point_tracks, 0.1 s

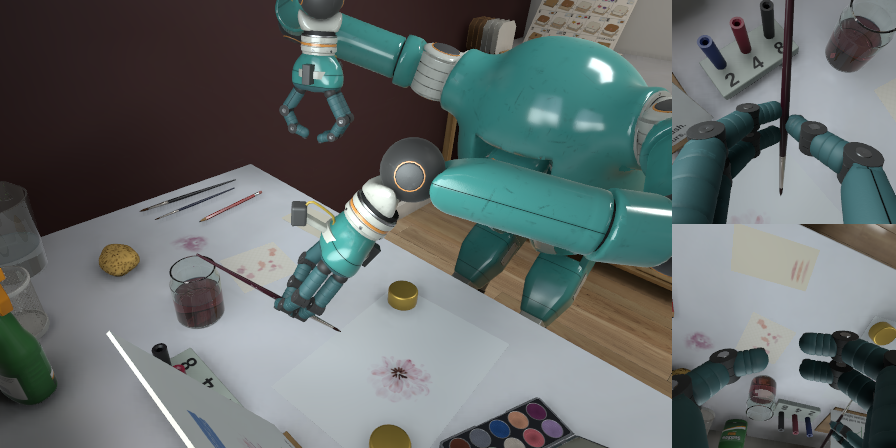R -39 -152 835, -7 90 44, 92 23 -32, 22, tips 0 -20 130, 12 19 130, -12 19 131. L -59 99 610, -62 68 39, -7 -54 84, 1, tips 0 10 145, 12 -9 146, -12 -9 146. Base. Camera 536, 1 -84 -54
0: (316.7, 69.1, 0.783)
1: (302.8, 136.6, 0.842)
2: (324.0, 140.5, 0.828)
3: (0.000, -0.020, 0.130)
4: (0.012, 0.019, 0.130)
5: (-0.012, 0.019, 0.131)
10: (347.2, 237.6, 0.563)
11: (289.9, 293.2, 0.619)
12: (289.6, 304.3, 0.601)
13: (0.000, 0.010, 0.145)
14: (0.012, -0.009, 0.146)
15: (-0.012, -0.009, 0.146)
base: (0.000, 0.000, 0.000)

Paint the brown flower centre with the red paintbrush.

0: (316.6, 69.0, 0.783)
1: (302.7, 136.6, 0.842)
2: (324.0, 140.5, 0.828)
10: (315.6, 213.2, 0.566)
11: (258.4, 268.7, 0.621)
12: (257.1, 278.3, 0.604)
13: (0.000, -0.004, 0.139)
14: (0.012, 0.003, 0.141)
15: (-0.012, 0.002, 0.141)
